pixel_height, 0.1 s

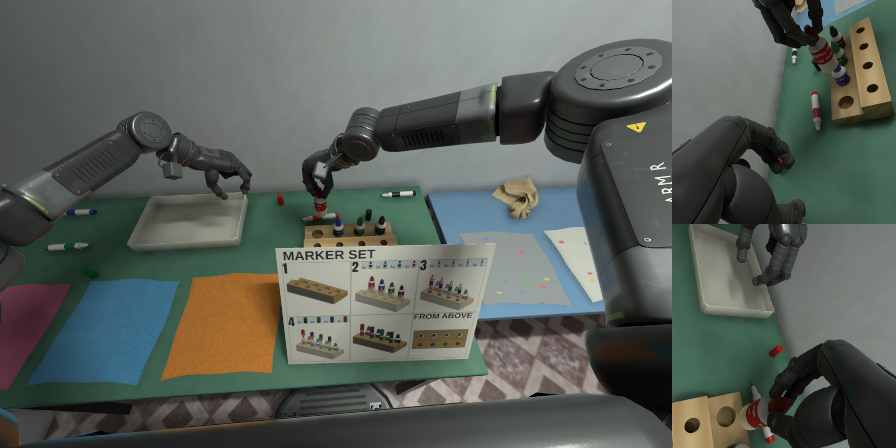R -40 464 462, 1 100 -1, -78 1 62, 11, tips 15 34 124, 24 59 125, 6 61 125, -10 43 56, -22 42 51. L -262 476 476, 0 100 0, -85 0 -52, 34, tips 15 -22 124, 24 -71 125, 6 -71 125, -10 -40 66, -22 -40 59. Base. Head -4 52. Camera 679, 0 79 61, 100 0 0

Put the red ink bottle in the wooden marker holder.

R313197193501505500489t501515495i498492497m500492497r500500500l501499501 L233190203500500500501t500500500i500500500m500499500r500500499l500500500 B500500500
